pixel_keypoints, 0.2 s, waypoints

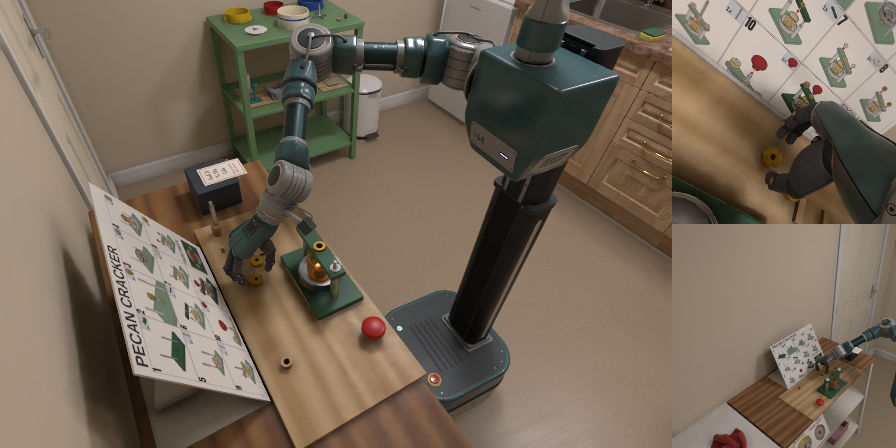R -175 104 895, -2 71 70, -84 36 -40, 45, tips 15 17 125, 24 76 125, 6 77 126, -10 40 66, -21 39 59. Base. Camera 746, 2 -71 -70

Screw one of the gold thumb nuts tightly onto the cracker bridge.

R413521513434568513404587510t500500500i500500500m500500500r500501499l499500500 B500500500
